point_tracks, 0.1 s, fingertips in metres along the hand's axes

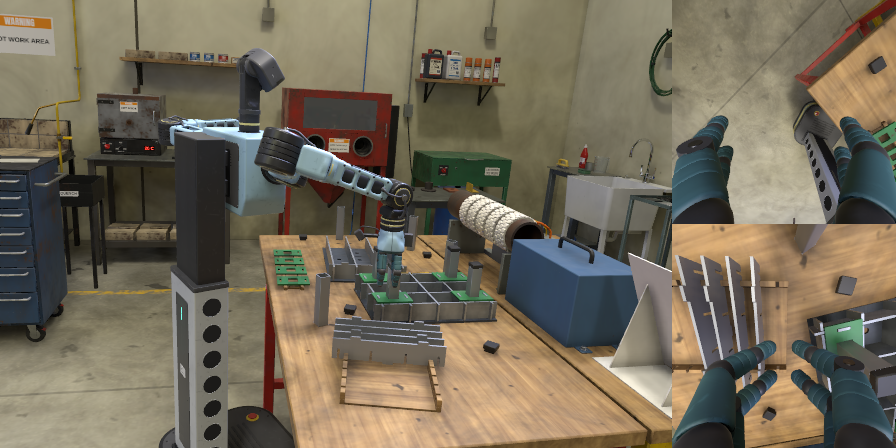R 130 140 1324, -6 96 27, 4 -27 96, 15, tips 18 -15 131, 19 16 131, -19 16 131, -19 -15 131. L -378 -187 2160, -6 97 25, 85 18 -50, 112, tips 19 66 131, 19 -66 131, -19 -66 131, -19 66 131. Base. Camera 619, 6 -97 -25
0: (390.5, 232.9, 1.292)
1: (386.8, 280.9, 1.307)
2: (386.0, 275.7, 1.341)
3 thumb: (0.018, -0.015, 0.131)
4 index: (0.019, 0.016, 0.131)
5 middle: (-0.019, 0.016, 0.131)
6 ring: (-0.019, -0.015, 0.131)
10: (243.7, 148.6, 2.129)
11: (255.7, 180.0, 2.127)
12: (231.3, 175.7, 2.192)
13 thumb: (0.019, 0.066, 0.131)
14 index: (0.019, -0.066, 0.131)
15 middle: (-0.019, -0.066, 0.131)
16 ring: (-0.019, 0.066, 0.131)
base: (0.000, 0.000, 0.000)

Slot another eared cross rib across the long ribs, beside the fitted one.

0: (391.6, 251.8, 1.262)
1: (388.1, 300.8, 1.276)
2: (387.4, 295.2, 1.310)
5 middle: (-0.019, 0.015, 0.131)
6 ring: (-0.019, -0.016, 0.131)
